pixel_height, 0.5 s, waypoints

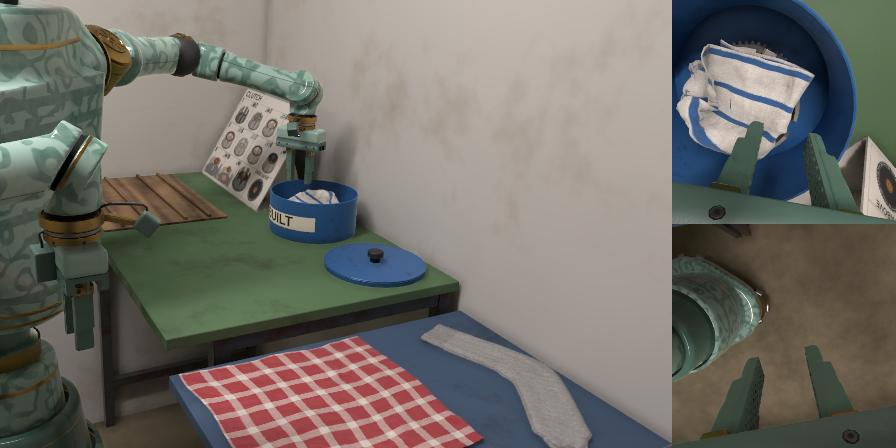R -284 400 718, 0 100 0, 56 0 -83, 36. L -61 414 1557, 0 100 0, -91 0 42, 36. Base. Camera 537, 2 32 95, 100 -7 0

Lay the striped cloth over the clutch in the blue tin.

R078329138 L314179132500500499500 B500500500
